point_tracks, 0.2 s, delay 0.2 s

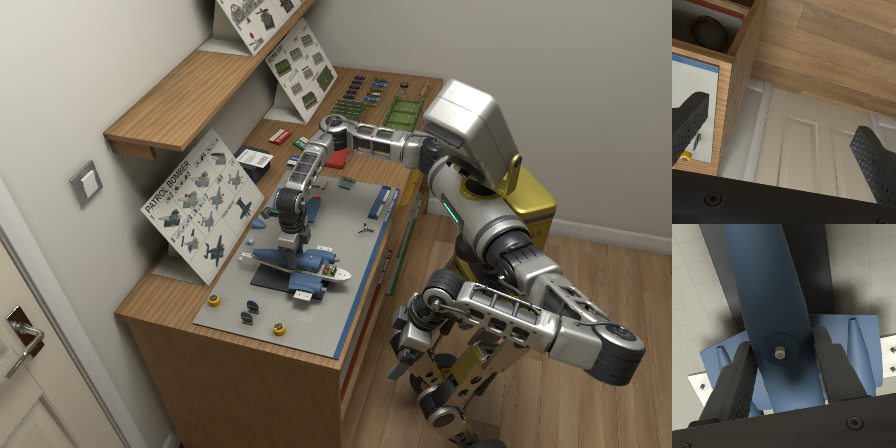R -112 95 1576, 3 74 67, 30 -65 70, 43. L 127 254 1138, -30 65 70, -22 66 -72, 110. Base. Camera 1228, -3 -74 -67
0: (291.5, 225.6, 1.495)
1: (291.1, 264.8, 1.554)
2: (298.9, 249.3, 1.598)
10: (421.7, 316.7, 1.055)
11: (392.9, 375.9, 1.091)
12: (402.0, 323.2, 1.185)
base: (0.000, 0.000, 0.000)

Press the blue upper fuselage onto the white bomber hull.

0: (292.0, 227.8, 1.500)
1: (292.2, 265.6, 1.563)
2: (298.7, 252.5, 1.600)
10: (421.7, 316.7, 1.055)
11: (392.9, 375.9, 1.091)
12: (402.1, 323.2, 1.185)
